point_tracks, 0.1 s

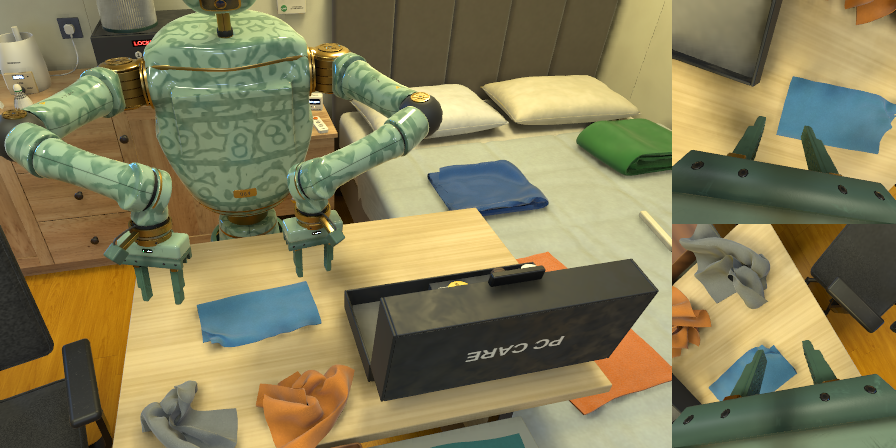R -314 128 933, -1 89 46, -99 -8 13, 51. L -47 90 1069, -1 81 59, -94 18 -27, 51. Base. Camera 811, 0 -81 -59
0: (151.8, 236.0, 0.877)
1: (180.6, 295.6, 0.928)
2: (143.8, 291.8, 0.937)
10: (311.7, 219.2, 0.999)
11: (296.2, 269.7, 1.060)
12: (328.6, 262.7, 1.079)
base: (0.000, 0.000, 0.000)

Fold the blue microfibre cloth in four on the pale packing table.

0: (149.7, 234.1, 0.873)
1: (179.0, 294.0, 0.924)
2: (140.7, 292.0, 0.929)
10: (311.5, 218.7, 1.000)
11: (295.6, 268.1, 1.063)
12: (328.7, 263.1, 1.077)
